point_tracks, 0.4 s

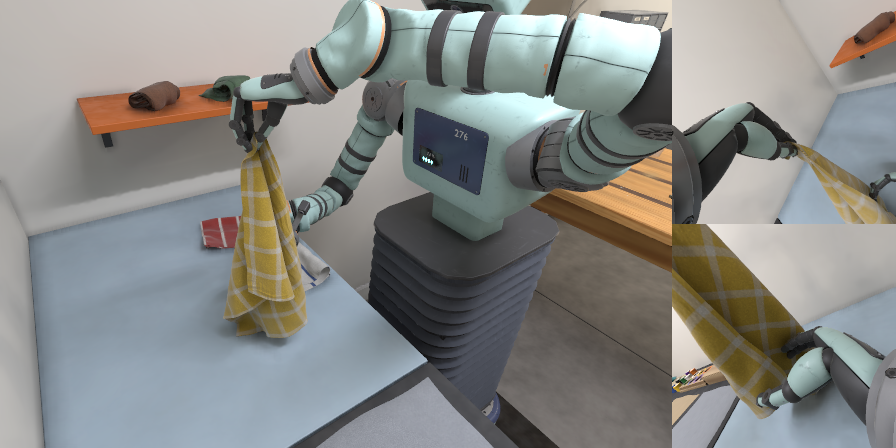R -111 114 751, 40 69 -61, -91 20 -37, 66, tips 13 0 105, 18 78 105, 4 79 105. L -115 -113 546, -34 71 62, 94 29 18, 0, tips 12 -33 106, 17 -42 105, 4 -40 106. Base. Camera 1414, 3 -84 -53
0: (257.5, 238.4, 0.825)
1: (297.1, 278.4, 0.767)
2: (252.8, 290.1, 0.736)
3: (0.013, 0.000, 0.105)
4: (0.018, 0.078, 0.105)
5: (0.004, 0.079, 0.105)
10: (271.9, 54.0, 0.472)
11: (257.5, 142.1, 0.548)
12: (243.1, 137.2, 0.545)
13: (0.012, -0.033, 0.106)
14: (0.017, -0.042, 0.105)
15: (0.004, -0.040, 0.106)
base: (0.000, 0.000, 0.000)

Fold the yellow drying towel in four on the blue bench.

0: (260.5, 242.1, 0.814)
1: (300.9, 282.9, 0.756)
2: (256.0, 295.0, 0.725)
5: (0.004, 0.078, 0.105)
10: (271.7, 53.9, 0.472)
11: (257.4, 142.1, 0.548)
12: (243.0, 137.3, 0.544)
13: (0.014, -0.049, 0.100)
14: (0.016, -0.032, 0.102)
15: (0.004, -0.035, 0.103)
